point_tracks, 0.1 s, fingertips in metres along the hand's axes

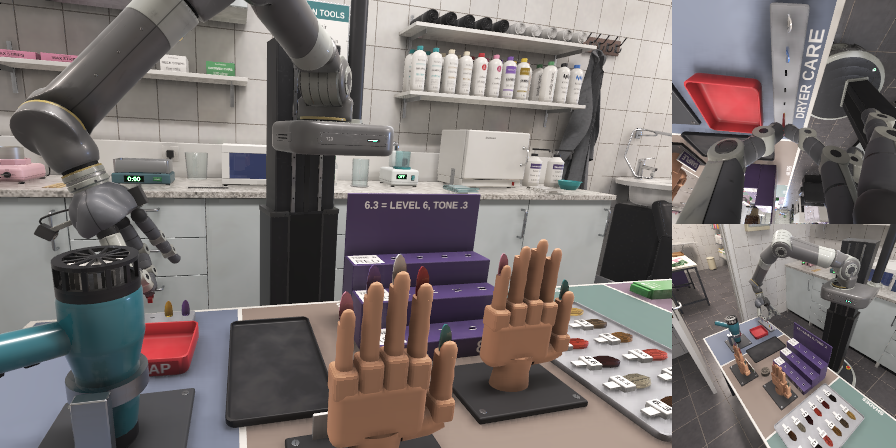R -324 98 645, 35 89 29, -24 -21 95, 0, tips 0 -11 175, 30 106 170, 0 8 178, -30 104 173. Camera 342, 5 -97 -22
0: (108.9, 217.3, 0.610)
1: (144.3, 282.0, 0.636)
2: (147.0, 277.9, 0.655)
3 thumb: (0.000, -0.011, 0.175)
4 index: (0.030, 0.106, 0.170)
5 middle: (0.000, 0.008, 0.178)
6 ring: (-0.030, 0.104, 0.173)

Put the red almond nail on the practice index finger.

0: (109.0, 217.5, 0.610)
1: (144.5, 282.3, 0.635)
2: (147.2, 278.1, 0.654)
3 thumb: (0.000, 0.005, 0.166)
4 index: (0.030, 0.098, 0.175)
5 middle: (0.000, -0.019, 0.162)
6 ring: (-0.030, 0.108, 0.170)
